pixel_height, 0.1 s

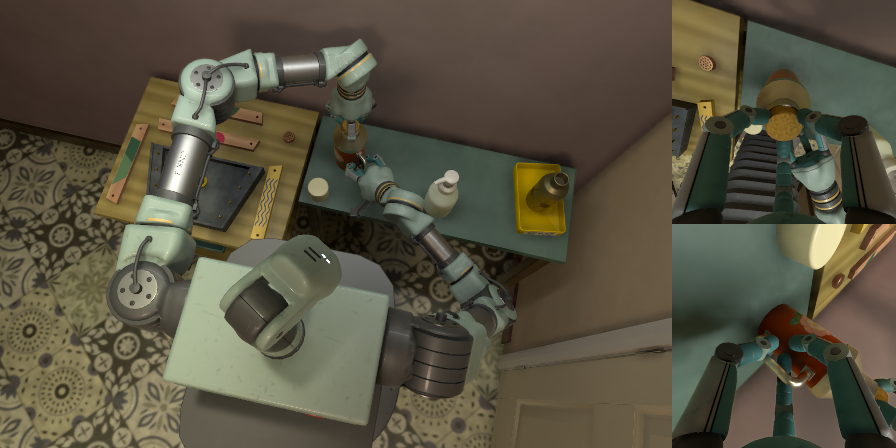R 42 1176 541, -39 60 70, -23 -80 56, 16, tips 0 -16 147, 13 8 147, -14 8 147. L 20 1058 598, 0 100 1, 86 -1 51, 34, tips 0 25 145, 22 -13 145, -22 -13 145. Base. Camera 1238, -1 95 31, 100 1 0

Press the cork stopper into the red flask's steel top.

R358166062500500500501t500500500i500500500m500500500 L349128161499500501485t500472485i464521474m538521473 B500500500
